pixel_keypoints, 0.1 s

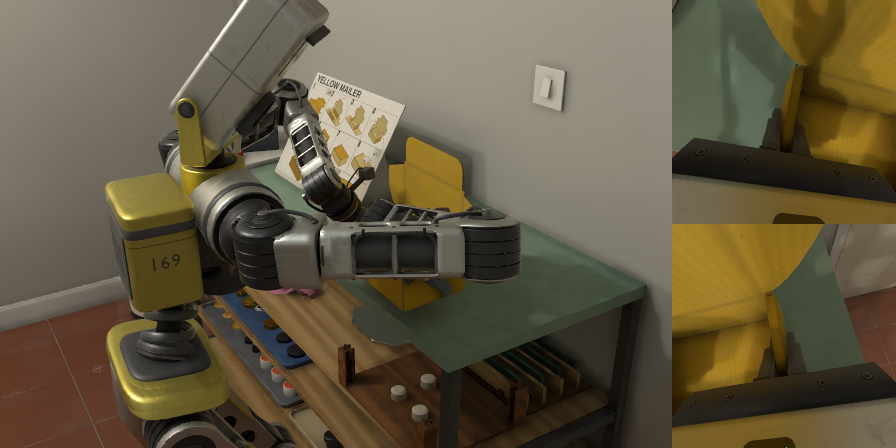R 195 115 1397, 56 57 60, 49 36 -80, 9. L 93 42 1553, 58 55 60, 50 35 -80, 9. Base. Camera 751, -3 -91 -41

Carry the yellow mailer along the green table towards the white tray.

R572538500601588499608596502 L511480500547532501542526498 B500500496
